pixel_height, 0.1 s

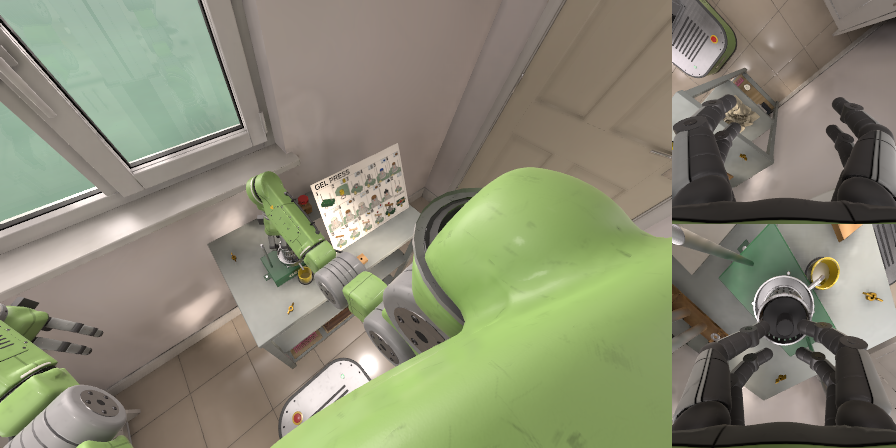R -183 700 444, 0 100 0, 2 0 -100, 30, tips 18 -23 146, 18 23 146, -18 22 147, -18 -23 146. L -616 594 112, 0 100 0, -99 0 10, 107, tips 18 62 147, 18 -61 147, -18 -62 147, -18 62 146. Base. Camera 851, 0 81 59, 100 0 0

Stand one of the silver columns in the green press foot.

R281238157500500500501t500499500i500501500m500502500r500500500 L064338258500500500501t500501500i500500500m500500500r500500500 B500500500
